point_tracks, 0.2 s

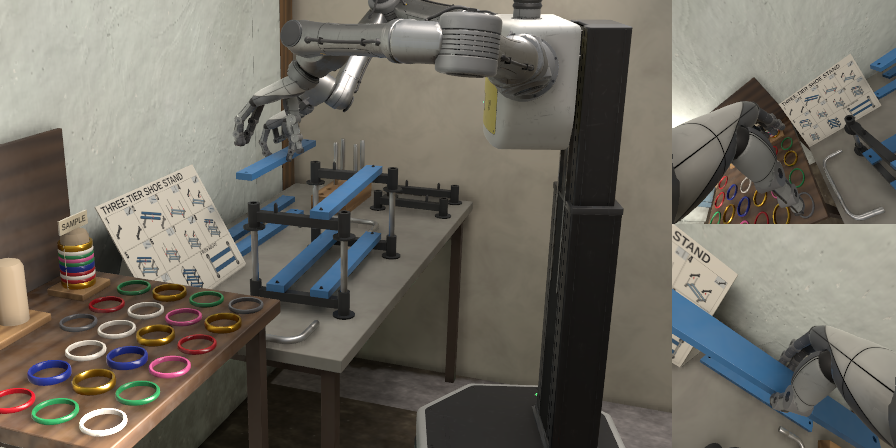R -159 -190 2381, -1 95 31, -94 -11 32, 39, tips 14 22 134, 26 78 135, 7 78 135, -12 46 60. L -129 -165 1734, -7 94 33, 95 16 -27, 104, tips 9 10 133, 25 -112 135, 6 -113 135, -11 -113 131. Base. Camera 809, 0 -95 -31
0: (277.5, 112.0, 2.344)
1: (287.7, 155.8, 2.371)
2: (268.2, 153.9, 2.391)
3: (0.014, 0.022, 0.134)
4: (0.026, 0.078, 0.135)
5: (0.007, 0.078, 0.135)
6: (-0.012, 0.046, 0.060)
10: (273.7, 82.3, 1.694)
11: (299.8, 145.6, 1.717)
12: (243.1, 137.3, 1.751)
13: (0.009, 0.010, 0.133)
14: (0.025, -0.112, 0.135)
15: (0.006, -0.113, 0.135)
16: (-0.011, -0.113, 0.131)
base: (0.000, 0.000, 0.000)

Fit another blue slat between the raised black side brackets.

0: (282.8, 105.7, 2.293)
1: (290.9, 150.2, 2.323)
2: (275.8, 148.9, 2.337)
3: (0.016, 0.049, 0.127)
4: (0.025, 0.063, 0.133)
5: (0.006, 0.065, 0.131)
10: (273.8, 82.4, 1.694)
11: (299.8, 145.7, 1.717)
12: (243.2, 137.3, 1.750)
